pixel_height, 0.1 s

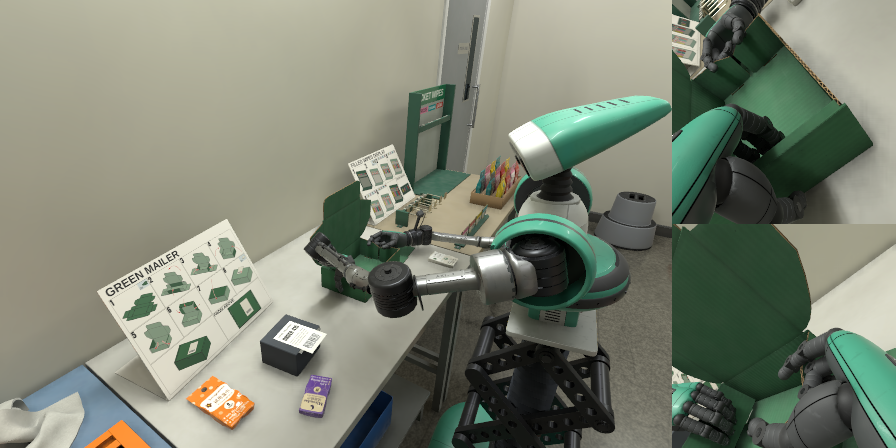R 146 686 1235, -58 6 -81, -82 -2 58, 29, tips 26 16 124, 18 78 126, 6 43 73, -10 41 65, -22 39 59. L 24 722 1045, 3 100 3, -61 4 -79, 35, tips 16 -24 124, 21 -74 125, 4 -74 125, -13 -71 122, -27 -73 109. Base. Camera 758, 0 43 90, 100 1 0

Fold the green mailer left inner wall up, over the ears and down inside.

R376249060499500500506t489496500i497504500m500500499r500500500l500500500 L343284035499500500492t500495499i500506499m500504500r500502500l500503500 B500500500
